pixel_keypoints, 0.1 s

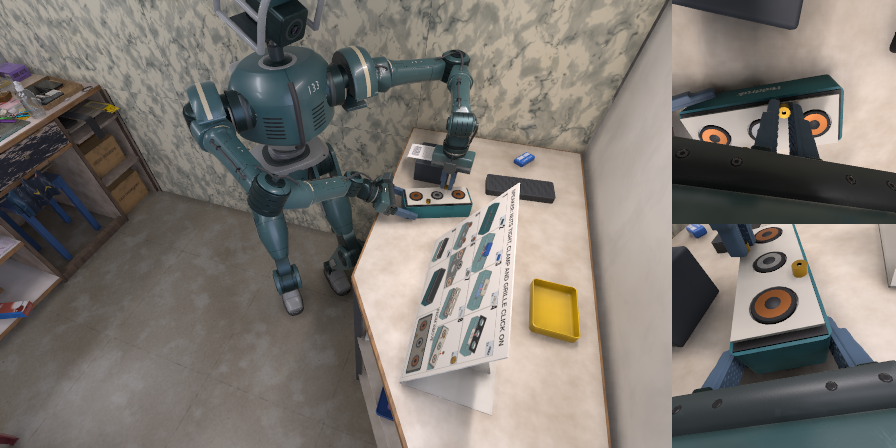R 233 -57 1132, 91 28 30, -1 74 -67, 80. L 336 -119 1104, 5 67 74, 91 27 -30, 12. Base. Camera 830, -6 -67 -74

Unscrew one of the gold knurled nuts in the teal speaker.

R540454501571457497576487503 L616392500613440504606441495 B500500500
